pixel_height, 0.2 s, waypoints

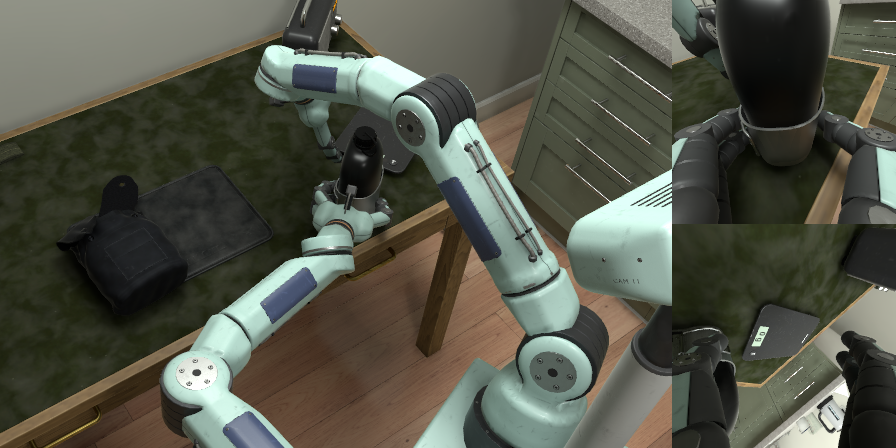R 72 1132 1267, 39 78 49, -1 -53 85, 150, tips 0 -87 177, 15 86 178, -15 86 179. L 115 1214 1109, 22 43 88, 97 1 -24, 76, tips 0 53 177, 15 -45 178, -15 -46 178. Camera 1265, 5 76 65, 100 -6 0

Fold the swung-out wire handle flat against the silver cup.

R327108147500500500499t500500500i500500500m500500500 L354198050500500500501t500500500i500499500m500499500
